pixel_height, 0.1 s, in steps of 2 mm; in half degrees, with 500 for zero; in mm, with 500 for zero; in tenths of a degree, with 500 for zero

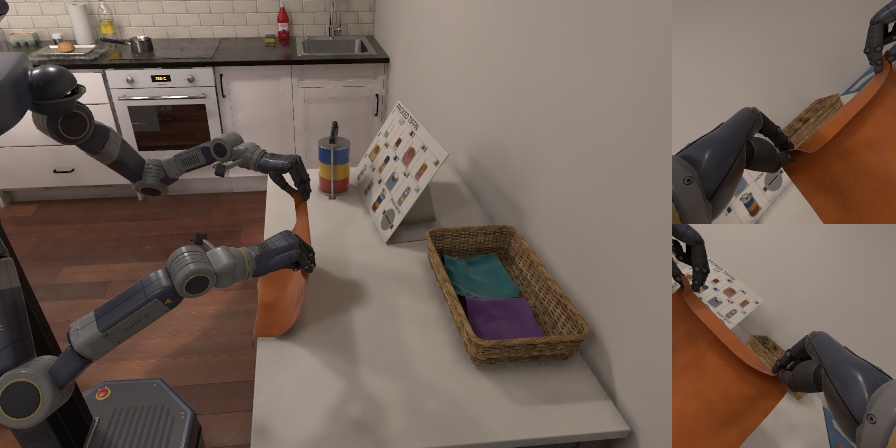R -60 580 724, 54 77 34, 66 -64 40, 0, tips 15 47 123, 26 50 125, 2 46 124, -10 43 56, -22 42 51. L -77 573 987, 59 77 -25, -71 64 30, 0, tips 15 -36 126, 22 -50 125, 8 -47 126, -10 -43 56, -22 -42 51. Base. Camera 1604, 0 55 83, 100 0 0

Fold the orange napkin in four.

R308269506499500501501t503518492i495488495m503492495r500500500l500500500 L306199510501500502501t503473490i498512495m497510495r500500500l500500500 B500500500
